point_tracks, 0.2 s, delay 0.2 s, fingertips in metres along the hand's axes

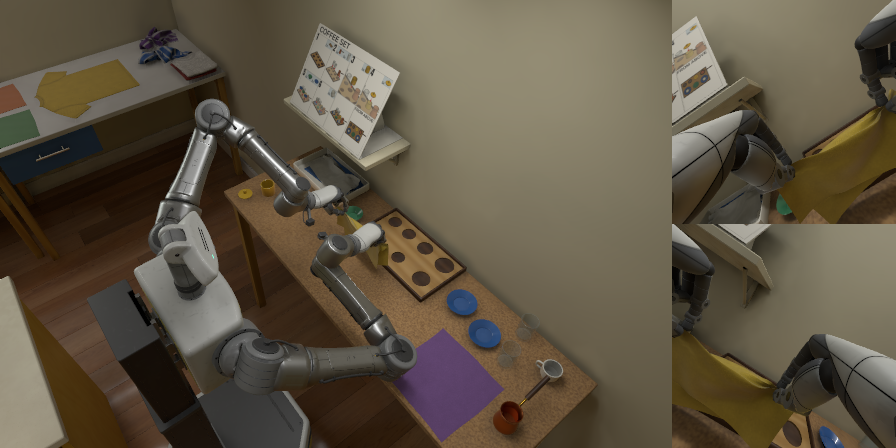R 128 56 1564, 34 34 88, 69 -72 1, 0, tips 17 42 134, 18 58 135, 7 48 67, -11 46 61. L 25 -47 1661, 43 43 79, -71 70 1, 0, tips 17 -41 133, 19 -57 134, 7 -48 68, -12 -47 60. Base. Camera 1360, -1 -68 -74
0: (363.9, 228.3, 1.458)
1: (372.4, 242.6, 1.564)
2: (376.7, 238.2, 1.564)
3 thumb: (0.017, 0.042, 0.134)
4 index: (0.018, 0.058, 0.135)
5 middle: (0.007, 0.048, 0.067)
6 ring: (-0.011, 0.046, 0.061)
10: (326.7, 192.6, 1.566)
11: (340.2, 211.4, 1.661)
12: (344.4, 207.3, 1.661)
13 thumb: (0.017, -0.041, 0.133)
14 index: (0.019, -0.057, 0.134)
15 middle: (0.007, -0.048, 0.068)
16 ring: (-0.012, -0.047, 0.060)
base: (0.000, 0.000, 0.000)

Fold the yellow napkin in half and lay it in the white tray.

0: (363.4, 227.9, 1.459)
1: (372.0, 242.3, 1.565)
2: (376.3, 237.8, 1.565)
3 thumb: (0.018, 0.054, 0.129)
4 index: (0.020, 0.045, 0.130)
6 ring: (-0.011, 0.046, 0.060)
10: (326.3, 192.4, 1.567)
11: (339.9, 211.1, 1.662)
12: (344.0, 207.0, 1.662)
13 thumb: (0.018, -0.053, 0.129)
14 index: (0.020, -0.047, 0.130)
base: (0.000, 0.065, -0.001)
